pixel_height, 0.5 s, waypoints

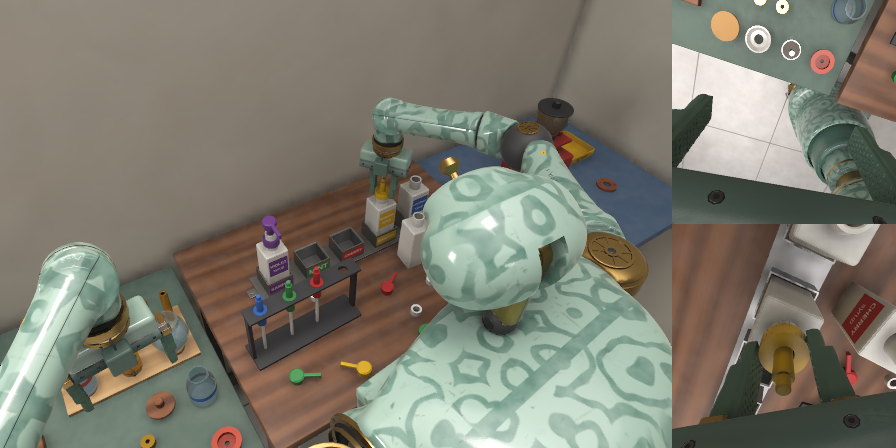R 126 829 945, 0 100 0, 93 0 -37, 36. L -273 664 361, 0 100 0, 79 0 61, 110. Base. Camera 993, 1 71 71, 100 -2 0

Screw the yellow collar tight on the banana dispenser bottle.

R381189163500567501494 L128376329 B500500500
